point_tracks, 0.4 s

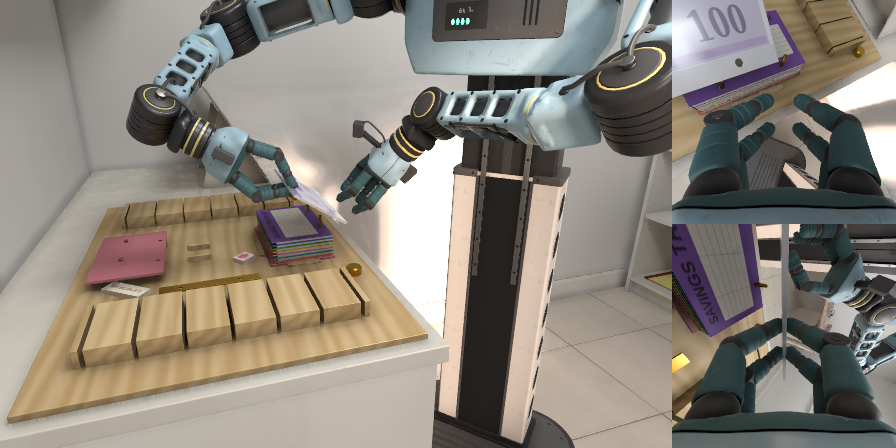R -79 -63 751, 86 44 28, 49 -86 -15, 0, tips 18 -6 130, 19 7 131, -19 6 131, -19 -6 131. L 30 -51 875, -61 57 55, 20 -57 80, 19, tips 19 18 131, 19 -18 131, -19 -18 131, -19 18 131. Base. Camera 1140, -2 -94 -34
0: (216.0, 147.3, 0.717)
1: (282.4, 188.9, 0.752)
2: (288.3, 178.0, 0.749)
3: (0.018, -0.006, 0.130)
4: (0.019, 0.007, 0.131)
5: (-0.019, 0.006, 0.131)
6: (-0.019, -0.006, 0.131)
10: (394.8, 153.8, 0.809)
11: (353.0, 190.3, 0.891)
12: (349.3, 201.3, 0.859)
13: (0.019, 0.018, 0.131)
14: (0.019, -0.018, 0.131)
15: (-0.019, -0.018, 0.131)
16: (-0.019, 0.018, 0.131)
base: (0.000, 0.000, 0.000)

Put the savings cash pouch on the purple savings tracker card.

0: (198.0, 180.6, 0.780)
1: (269.1, 196.8, 0.808)
2: (270.9, 185.6, 0.803)
3: (0.018, 0.026, 0.105)
4: (0.019, -0.039, 0.082)
5: (-0.019, -0.039, 0.081)
6: (-0.019, 0.039, 0.081)
10: (394.7, 153.8, 0.809)
11: (352.9, 190.2, 0.891)
12: (349.2, 201.3, 0.859)
14: (0.019, -0.018, 0.130)
15: (-0.019, -0.018, 0.130)
16: (-0.019, 0.018, 0.130)
